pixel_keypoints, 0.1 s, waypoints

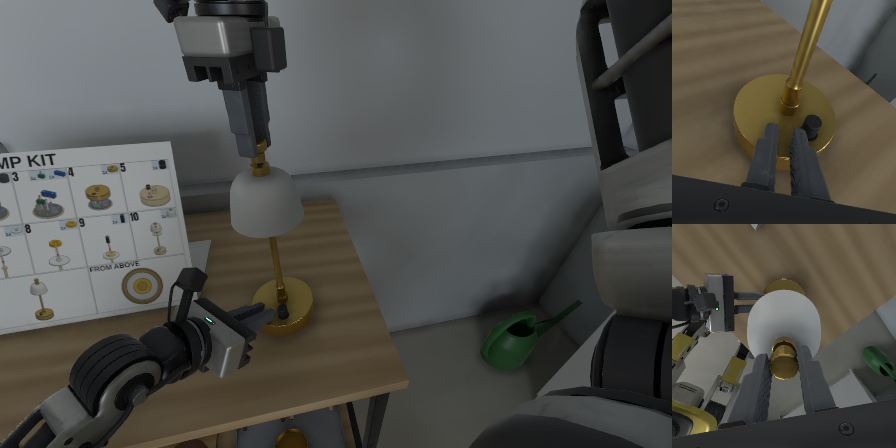R -98 -99 340, 0 80 60, 26 -57 78, 24. L -123 149 472, 47 -2 88, 84 33 -44, 12. Base. Head -34 36. Camera 1246, 0 -81 -59

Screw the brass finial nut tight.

R398195508404381539433374470 L362676511433644510419631510 B500500500 E501500
